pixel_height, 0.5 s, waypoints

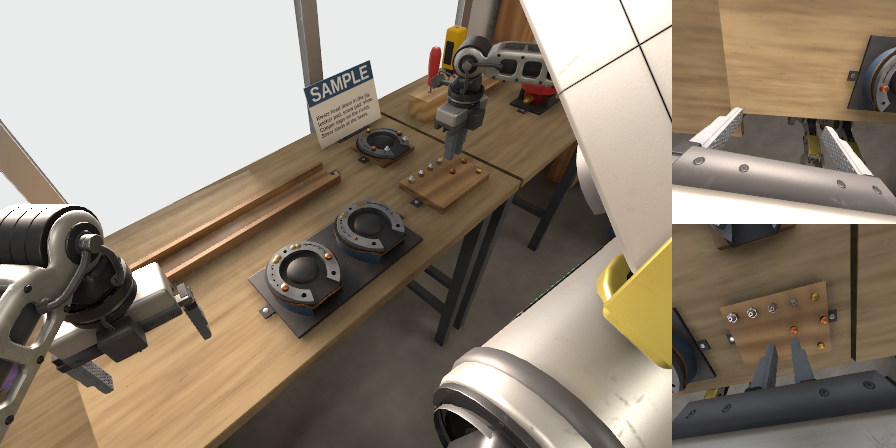R 238 489 690, 0 100 0, 76 0 65, 20. L -248 415 193, 0 100 0, 85 0 53, 110. Base. Camera 582, -4 72 70, 100 6 0

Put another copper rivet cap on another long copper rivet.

R455154074500500500500 L155353167 B500500500
